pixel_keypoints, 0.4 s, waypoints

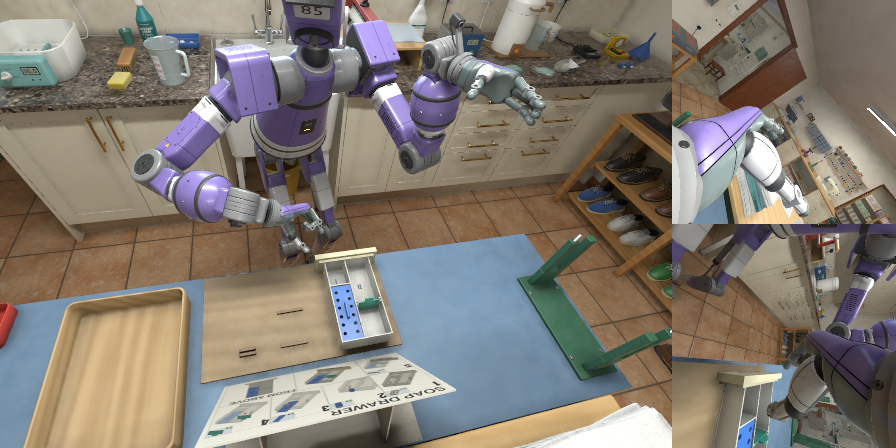R -60 39 880, 56 74 37, 46 -65 60, 38, tips 15 10 124, 15 83 126, 6 44 74, -10 40 66. L 299 -218 594, -19 73 -66, -98 -21 6, 96, tips 15 12 123, 21 -106 124, 4 -106 125, -13 -107 122. Base. Camera 863, 7 -63 -77

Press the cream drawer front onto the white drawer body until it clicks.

R438458502454528483472507482t500499500i500500500m500500500r500500500 L658272500634306500699325500 B500500500
